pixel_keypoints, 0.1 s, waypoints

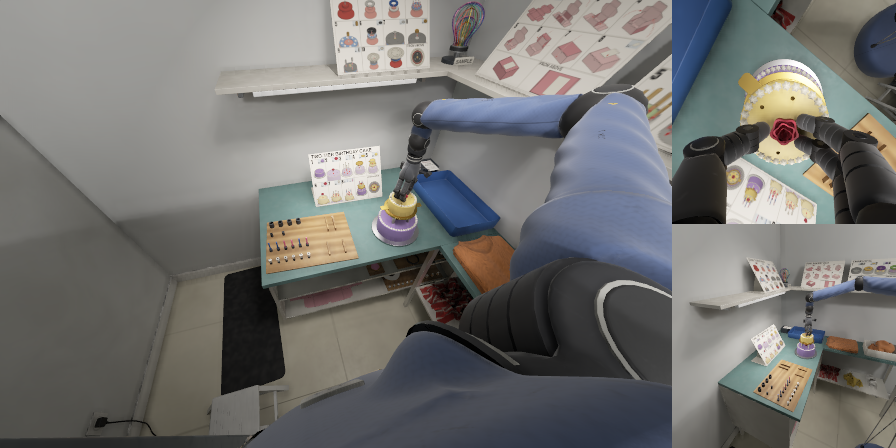R 319 -138 1045, 1 69 73, -68 54 -50, 32, tips 0 -30 176, 15 25 178, -15 25 178. Base. Camera 911, 0 -68 -73

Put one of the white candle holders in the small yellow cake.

R574417486571446491564455484t500501500i500502500m500502500
